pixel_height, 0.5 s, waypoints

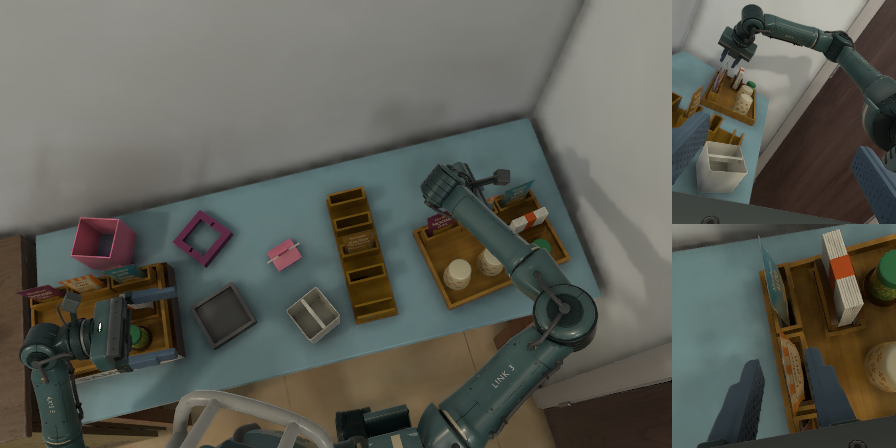R 218 1108 470, 48 84 23, 36 5 -93, 33. L -351 948 192, 98 7 19, 20 -32 -93, 110. Base. Camera 1236, -7 93 36, 100 7 0

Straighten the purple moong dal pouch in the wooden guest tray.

R448208147500499496500 L168321288 B500500500
